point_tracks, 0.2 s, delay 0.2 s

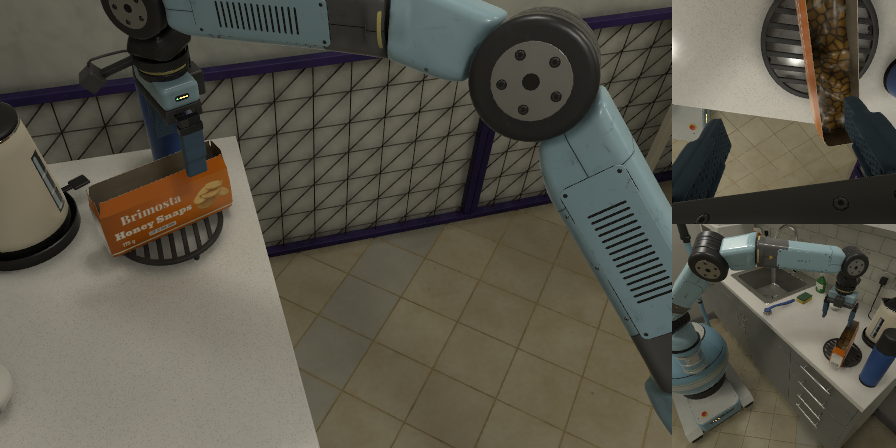R -220 -110 888, -2 70 71, -57 -59 57, 94. Camera 761, 1 -70 -71
0: (163.1, 70.1, 0.803)
1: (196.5, 166.8, 0.856)
2: (161.4, 124.7, 0.921)

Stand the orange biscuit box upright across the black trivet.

0: (163.8, 70.8, 0.803)
1: (197.2, 167.5, 0.855)
2: (162.0, 125.6, 0.921)
